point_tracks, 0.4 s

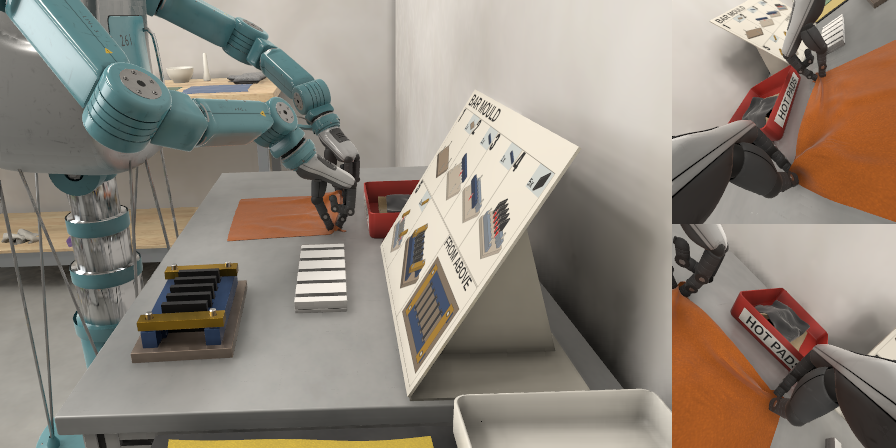R -1 -1 1087, 3 94 34, 100 -4 3, 0, tips 16 37 124, 17 53 125, 6 44 67. L 15 -73 1288, 3 94 34, -71 -22 67, 0, tips 16 -39 124, 16 -54 126, 6 -44 68. Base. Camera 383, -3 -94 -34
0: (332.5, 159.5, 1.046)
1: (329.2, 222.7, 1.087)
2: (339.9, 222.2, 1.087)
3: (0.016, 0.037, 0.124)
4: (0.017, 0.053, 0.125)
5: (0.006, 0.044, 0.067)
10: (340.2, 135.9, 1.247)
11: (338.4, 188.9, 1.294)
12: (344.9, 190.6, 1.281)
13: (0.016, -0.039, 0.124)
14: (0.016, -0.054, 0.126)
15: (0.006, -0.044, 0.068)
base: (0.000, 0.000, 0.000)

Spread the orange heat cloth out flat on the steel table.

0: (335.5, 159.9, 1.046)
1: (325.1, 223.3, 1.086)
2: (350.1, 222.3, 1.087)
3: (0.015, 0.019, 0.124)
4: (0.015, 0.078, 0.125)
5: (0.006, 0.043, 0.073)
10: (340.8, 136.0, 1.249)
11: (336.2, 188.2, 1.303)
12: (349.1, 191.3, 1.276)
13: (0.015, -0.024, 0.124)
14: (0.015, -0.074, 0.124)
15: (0.006, -0.043, 0.073)
